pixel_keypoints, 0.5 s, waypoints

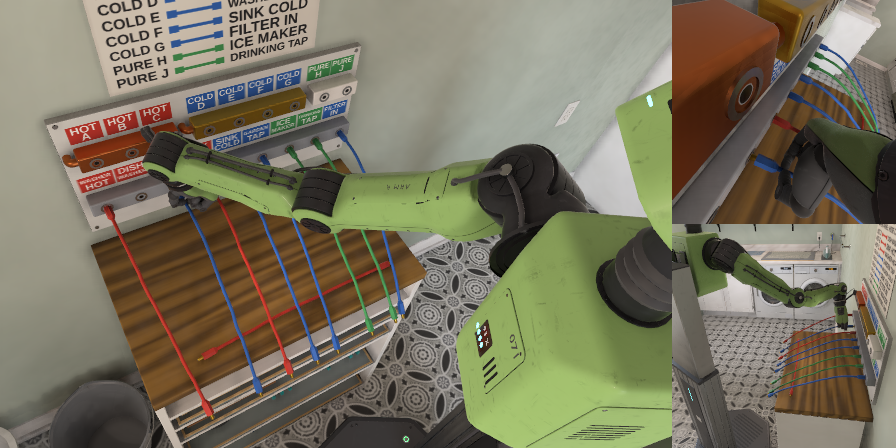R -321 -40 1087, -51 53 67, 73 -14 67, 0, tips 17 37 107, 19 53 109, 7 45 63, -10 43 55. Base. Camera 1904, 13 -59 -80

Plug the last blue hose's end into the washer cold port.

R368416502343468501352466502t504524483i505477480m500500500r500501499 B500500500
